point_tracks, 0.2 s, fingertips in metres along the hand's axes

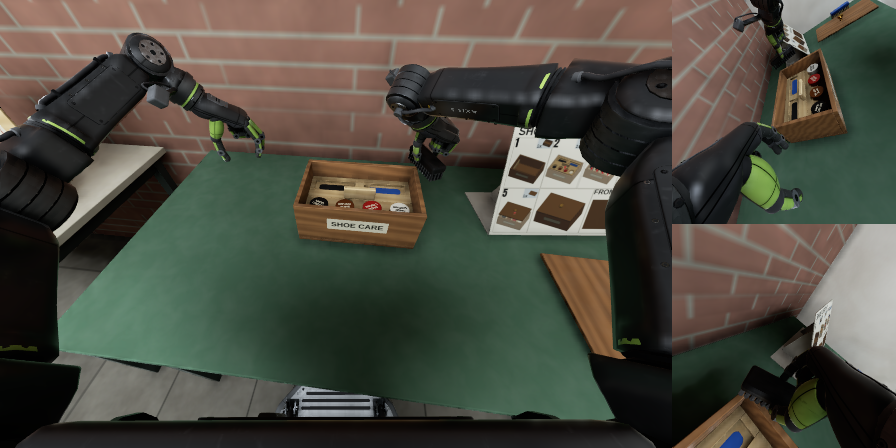R 240 -181 587, 6 50 87, 96 -27 8, 21, tips 15 22 124, 16 71 126, 6 45 63, -10 42 56, -22 42 51. L -234 -176 560, 0 66 75, -94 25 -22, 60, tips 15 -9 124, 23 -84 125, 7 -84 125, -10 -40 66, -21 -39 60. Base. Head 0 49. Camera 528, 0 -66 -75
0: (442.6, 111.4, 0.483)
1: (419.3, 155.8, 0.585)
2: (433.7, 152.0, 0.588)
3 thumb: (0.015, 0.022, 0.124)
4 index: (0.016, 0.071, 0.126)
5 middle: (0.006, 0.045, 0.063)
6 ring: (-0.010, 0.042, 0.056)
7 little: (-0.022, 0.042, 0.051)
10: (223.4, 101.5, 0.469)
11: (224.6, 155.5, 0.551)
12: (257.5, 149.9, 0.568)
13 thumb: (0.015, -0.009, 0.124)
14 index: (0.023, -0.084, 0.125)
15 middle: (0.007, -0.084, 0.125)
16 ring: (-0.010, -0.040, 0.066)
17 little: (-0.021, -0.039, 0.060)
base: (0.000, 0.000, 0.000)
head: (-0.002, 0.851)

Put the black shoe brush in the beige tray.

0: (432.3, 110.7, 0.482)
1: (412.4, 154.8, 0.585)
2: (420.6, 151.7, 0.589)
3 thumb: (0.017, 0.045, 0.118)
4 index: (0.018, 0.049, 0.119)
6 ring: (-0.010, 0.041, 0.057)
10: (223.3, 101.4, 0.469)
11: (224.5, 155.5, 0.551)
12: (257.6, 149.8, 0.568)
base: (0.000, 0.000, 0.001)
